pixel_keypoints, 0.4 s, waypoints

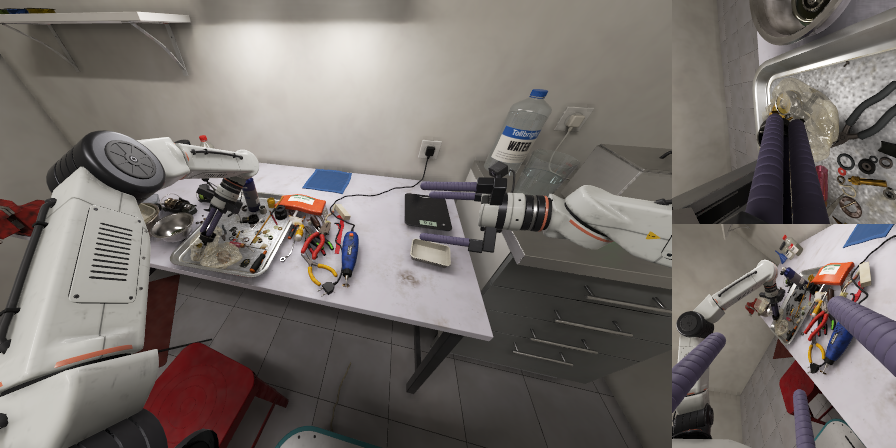R 200 -38 482, -85 -11 51, 50 -46 73, 116. L -422 24 735, -50 87 6, 2 -6 100, 9. Camera 1313, 0 -76 -65

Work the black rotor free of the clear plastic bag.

R659479499585493499597455499 L387462493372509488369510501
